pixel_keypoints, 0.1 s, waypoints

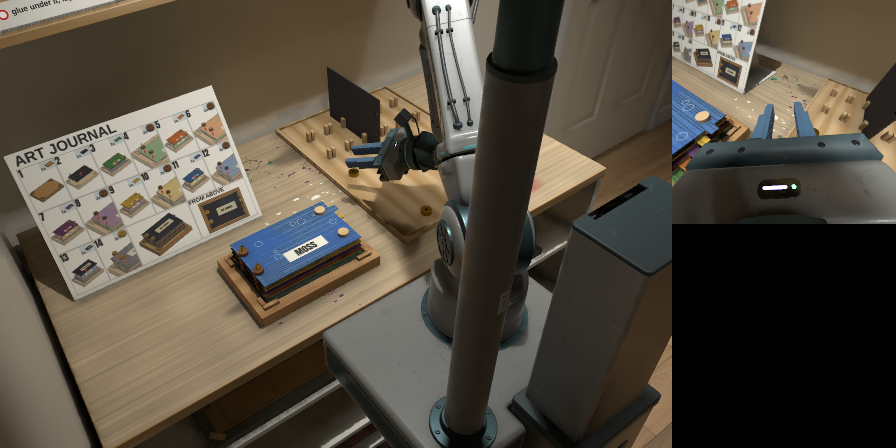R 40 -144 1273, -84 -1 54, 37 -75 55, 28. Base. Camera 863, -5 -75 -66

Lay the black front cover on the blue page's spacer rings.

R580392527528390531539371529 B500500500
